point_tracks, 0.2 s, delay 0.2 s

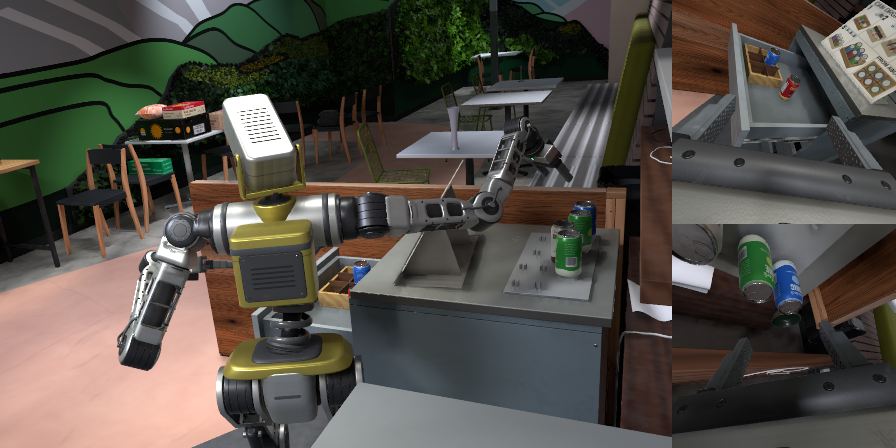R 636 -142 1740, 68 56 48, -42 -23 88, 81. L -341 122 1780, 77 6 64, 64 -8 -77, 110. Base. Camera 950, -10 -95 -31
0: (533.6, 148.1, 1.683)
1: (568.7, 176.7, 1.696)
2: (542.6, 170.9, 1.784)
10: (181.6, 263.8, 1.703)
11: (230.6, 263.6, 1.730)
12: (209.0, 265.0, 1.829)
base: (0.000, 0.000, 0.000)

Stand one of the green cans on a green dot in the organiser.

0: (538.8, 177.0, 1.694)
1: (575.5, 205.2, 1.695)
2: (552.9, 197.1, 1.788)
10: (181.7, 263.8, 1.703)
11: (230.7, 263.6, 1.730)
12: (209.0, 264.9, 1.829)
